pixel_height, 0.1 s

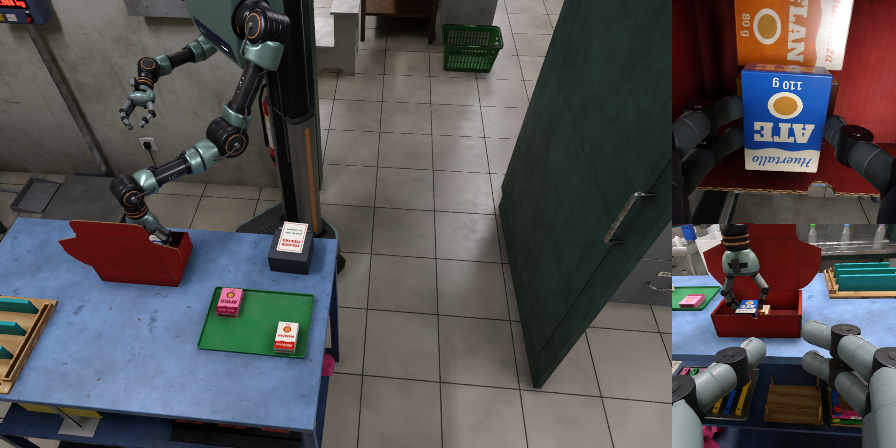R -681 1013 1297, 0 21 -98, -100 0 0, 24, tips 0 -21 146, 12 20 147, -12 20 147. L -576 1173 914, 1 100 0, -99 1 11, 50, tips 0 34 145, 12 -33 147, -12 -33 146. Base. Camera 1248, -1 77 64, 100 2 0

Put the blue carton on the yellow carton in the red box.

R135122234500500500499t500500500i500501500m500501500 L154245068500500500498t500500500 B500500500
